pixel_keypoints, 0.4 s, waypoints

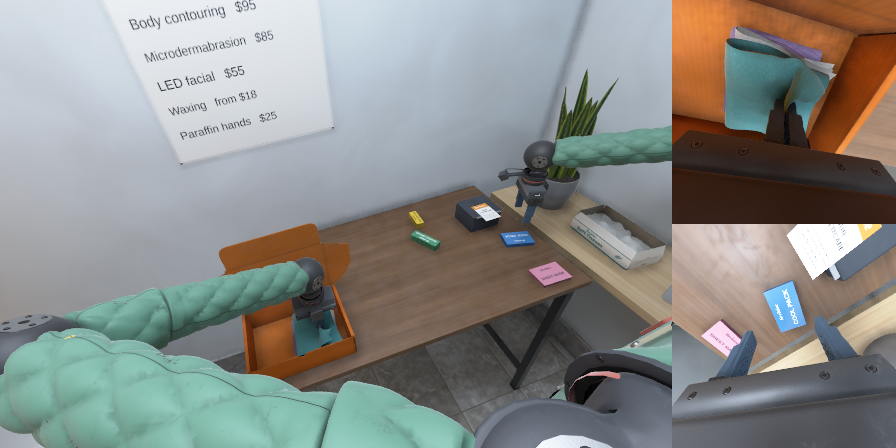R 626 -42 1066, 12 76 63, 13 -64 75, 76. L -49 284 914, 11 76 64, 95 -27 16, 3. Base. Camera 856, -12 -76 -64

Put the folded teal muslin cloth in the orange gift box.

R694435500 L476609505491644505476651502 B500500500
